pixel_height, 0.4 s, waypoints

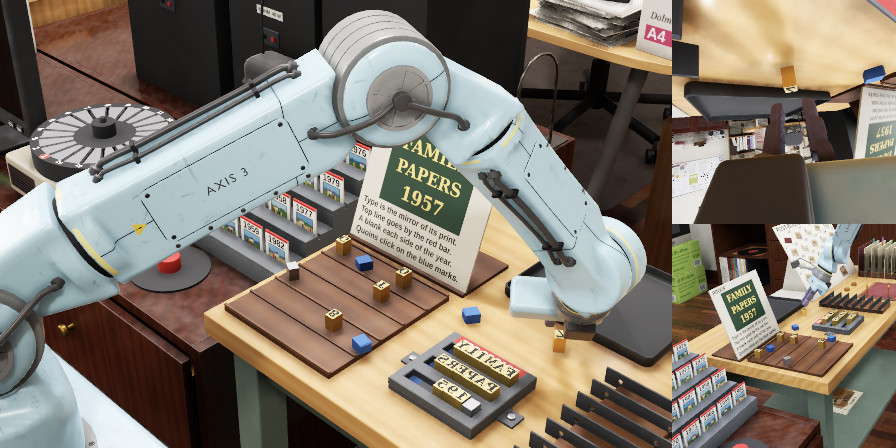R 280 725 952, 9 81 58, -99 0 15, 19. Base. Camera 769, 0 53 85, 100 1 0

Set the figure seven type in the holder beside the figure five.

R567334020500501500500 B500500500
